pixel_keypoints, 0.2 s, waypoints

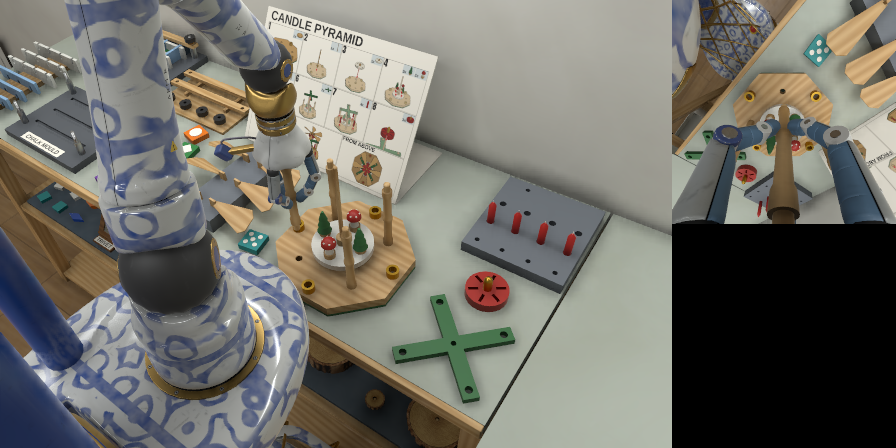R -76 -46 1020, 8 69 72, 36 -69 62, 11, tips 0 -13 145, 11 7 145, -12 7 145. Base. Camera 879, -8 -69 -72

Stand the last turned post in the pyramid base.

R446407528453492530458480523t500506497i492495495m509495495 B500500500
